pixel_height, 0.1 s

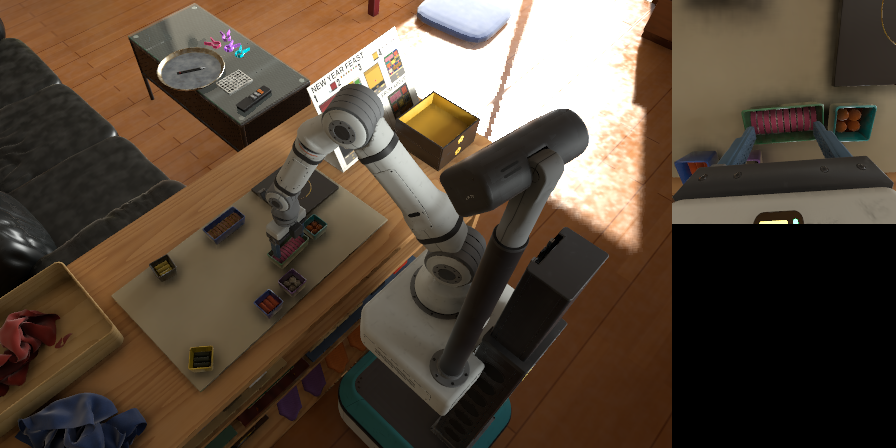R -134 1246 838, -1 100 1, 64 0 77, 82. Base. Camera 1308, 0 81 59, 100 0 0

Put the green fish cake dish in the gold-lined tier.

R288243056 B500500500
